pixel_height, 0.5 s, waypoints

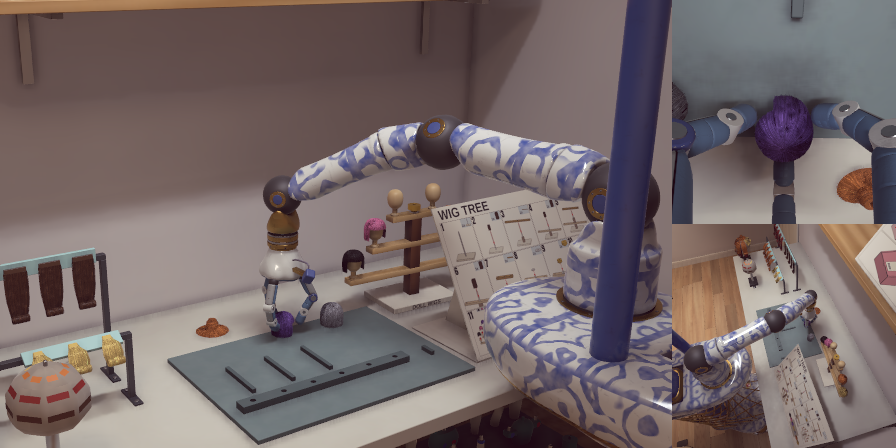R -96 704 1599, 0 100 -1, -99 0 -11, 47, tips 0 -32 146, 28 16 146, -26 15 146. Base. Camera 747, 0 30 95, 100 -1 0

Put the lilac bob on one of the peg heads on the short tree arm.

R282317044500500500480t500506499i493496498m508495498 B500500500
